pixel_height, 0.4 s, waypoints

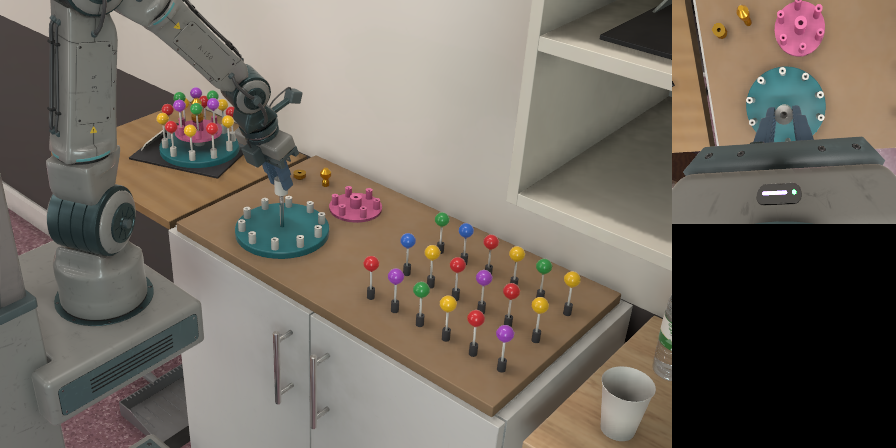R -96 836 1487, 24 94 25, 73 0 -68, 23. Base. Camera 976, 1 53 85, 100 -1 0

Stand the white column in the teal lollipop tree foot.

R280200093500500500492
